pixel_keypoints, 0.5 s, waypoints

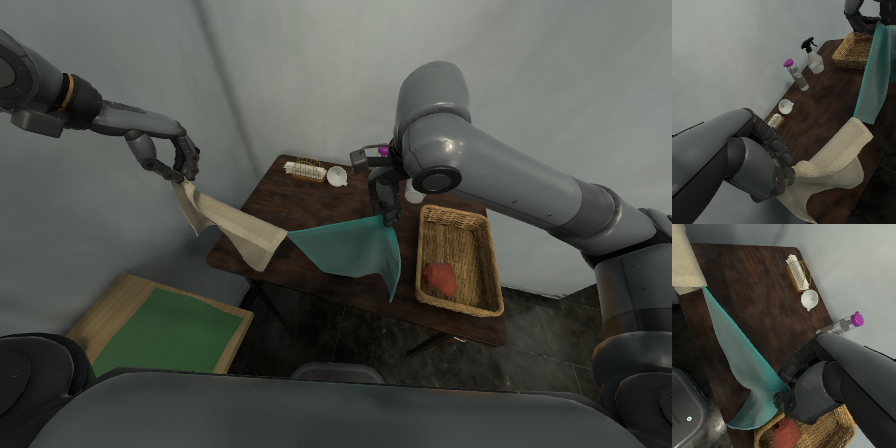R 97 -9 436, 15 85 51, -22 -47 85, 0, tips 16 41 122, 24 57 123, 6 59 124, -13 54 121. L -281 -89 407, -4 65 76, -61 58 -53, 1, tips 18 -41 121, 24 -57 124, 6 -59 124, -13 -55 121. Base. Head 3 53. Camera 1357, 0 -61 -80

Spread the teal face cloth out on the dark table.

R560397389569506367564499375t502508498i500494499m500498499r500501500 L292376549324471529334465523t500495498i500503499m500500500r500499500 B500500500 E498497
